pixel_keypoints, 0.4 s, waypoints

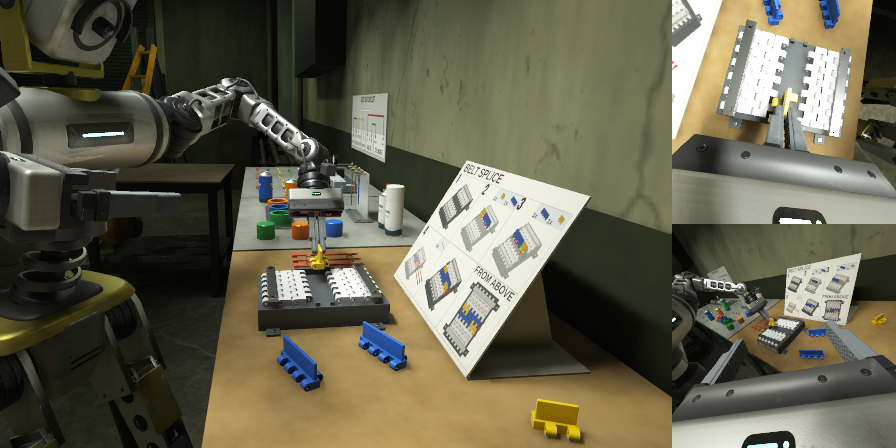R -208 -33 493, 60 -3 80, 78 24 -58, 110. L -35 47 963, 8 93 -35, -99 2 -17, 4. Base. Camera 1217, 2 -97 -24

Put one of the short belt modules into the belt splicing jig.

R163444500 L479455499479537500488537499 B500500500
